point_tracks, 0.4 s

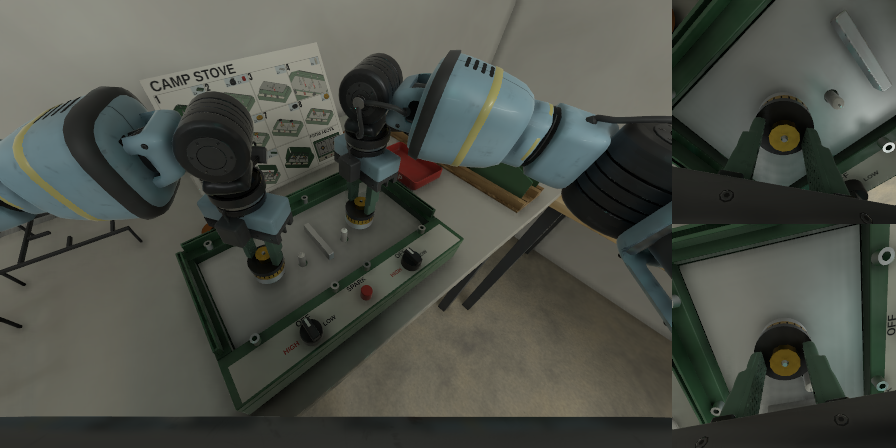R 50 -46 503, 1 65 76, 61 60 -52, 38. L -119 48 423, 2 66 75, 95 23 -22, 38. Base. Head 0 49. Camera 1321, 0 -65 -76
0: (365.2, 145.9, 0.412)
1: (350.8, 191.7, 0.518)
2: (370.6, 208.0, 0.488)
10: (241.2, 198.9, 0.332)
11: (278.2, 256.5, 0.416)
12: (247.0, 247.7, 0.429)
base: (0.000, 0.000, 0.000)
head: (0.001, 0.857)

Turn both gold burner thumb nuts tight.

0: (364.0, 144.9, 0.412)
1: (345.2, 199.5, 0.503)
2: (374.7, 198.3, 0.503)
10: (240.8, 198.8, 0.332)
11: (278.1, 243.5, 0.433)
12: (245.8, 260.9, 0.412)
head: (0.003, 0.856)
